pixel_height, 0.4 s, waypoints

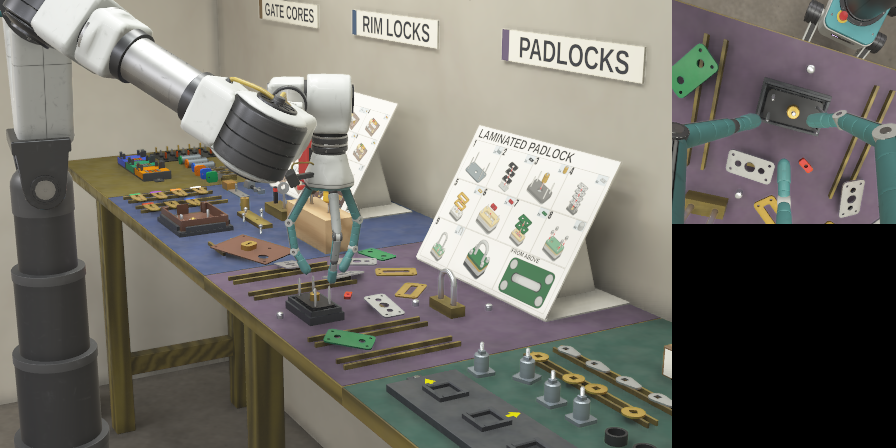R -20 550 1718, -3 100 0, -22 -1 98, 57, tips 0 -35 199, 30 17 199, -30 17 199. Base. Camera 628, 0 26 96, 100 1 0

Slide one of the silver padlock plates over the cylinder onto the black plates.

R357271072500572508503t500499500i502501500m498501500 B500500500
